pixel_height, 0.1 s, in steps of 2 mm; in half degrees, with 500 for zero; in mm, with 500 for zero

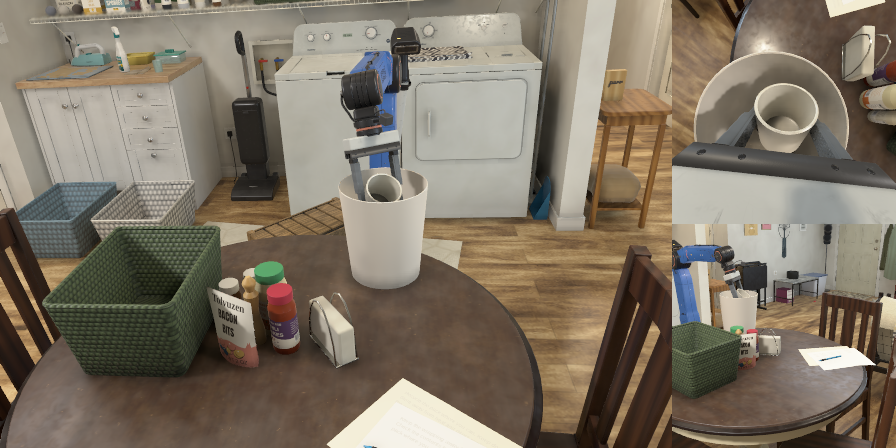R 73 570 1218, 11 95 -30, -94 0 -35, 85. Camera 1542, -3 46 89, 100 7 0

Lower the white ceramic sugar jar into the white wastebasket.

R384217463500500500496
